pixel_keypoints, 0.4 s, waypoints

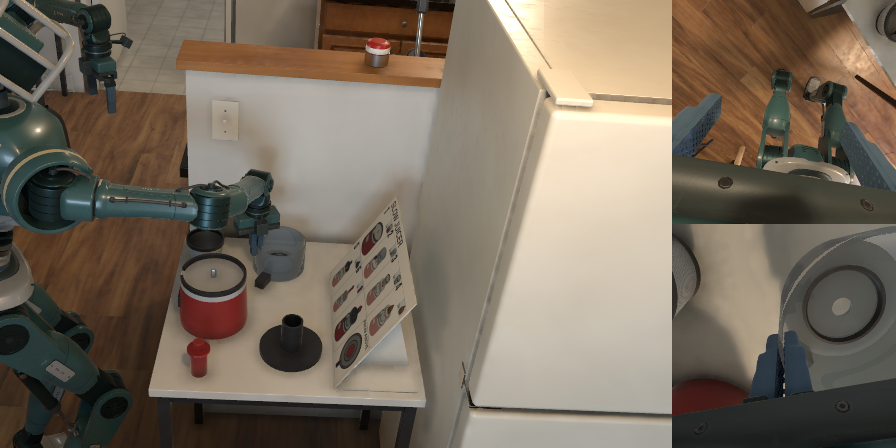R -212 69 1982, -9 82 56, 91 -16 38, 4. L -593 -317 1904, -9 82 56, 59 50 -64, 110. Base. Camera 1260, 9 -82 -56

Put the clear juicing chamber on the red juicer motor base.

R413413444408474448415474445 L263246500
